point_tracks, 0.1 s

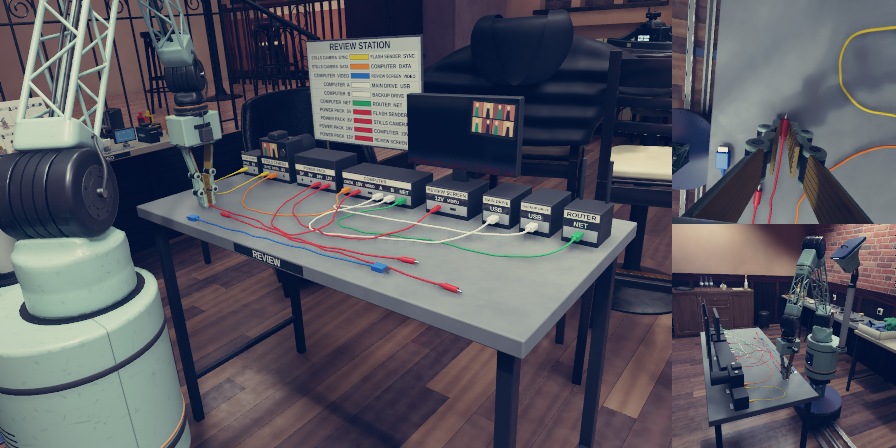R -370 -74 1504, 8 93 36, 66 -32 68, 11. Base. Camera 466, -8 -93 -36
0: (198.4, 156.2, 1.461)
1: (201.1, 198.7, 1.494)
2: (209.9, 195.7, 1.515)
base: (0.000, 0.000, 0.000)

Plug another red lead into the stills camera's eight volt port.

0: (198.0, 154.1, 1.459)
1: (202.2, 196.2, 1.495)
2: (208.0, 194.2, 1.509)
